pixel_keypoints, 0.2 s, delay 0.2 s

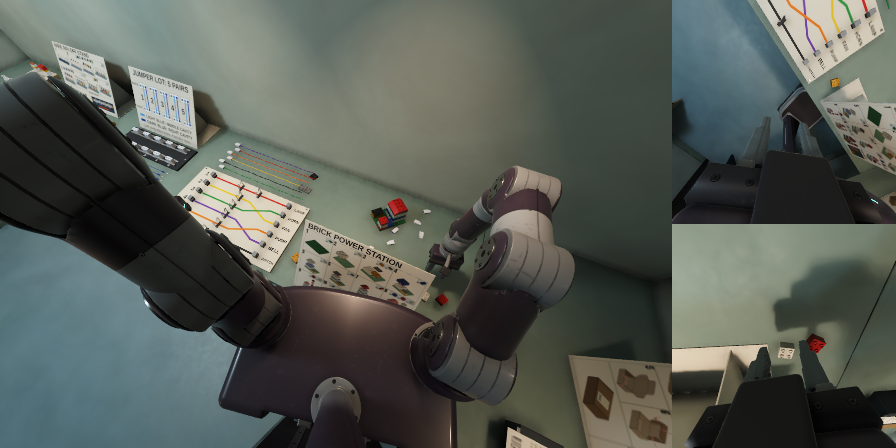R 354 172 864, -7 67 74, 95 26 -15, 42. L -362 31 589, 0 50 87, 95 -27 15, 38. Base. Head 12 60. Camera 926, 0 -50 -87

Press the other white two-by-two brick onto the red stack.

R611569492586587498603603486 L320477500 B500500500
